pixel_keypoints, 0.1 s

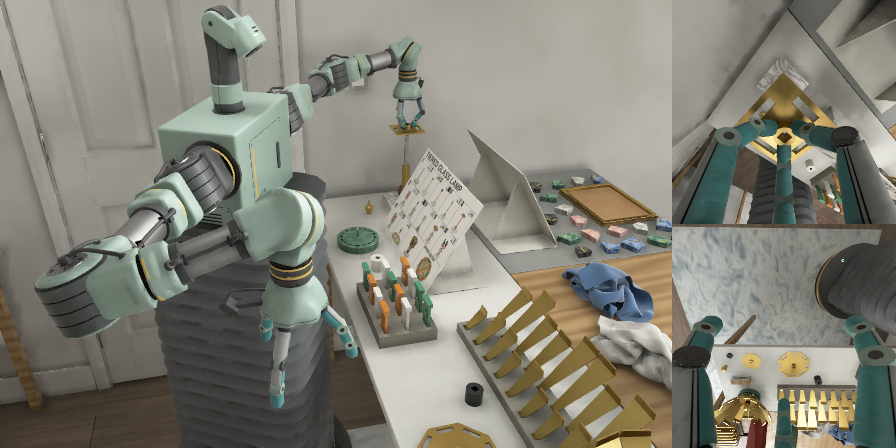R -56 201 868, 3 87 49, 30 -47 83, 142, tips 0 -82 147, 71 41 147, -71 41 147. L 238 -335 1946, 4 88 47, 99 1 -11, 19, tips 0 18 145, 14 -8 145, -15 -9 146. Base. Camera 969, -3 -87 -49

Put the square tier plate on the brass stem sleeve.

R457602500 L570300502573353502565353502t500473483i469520474m533521473 B500500500
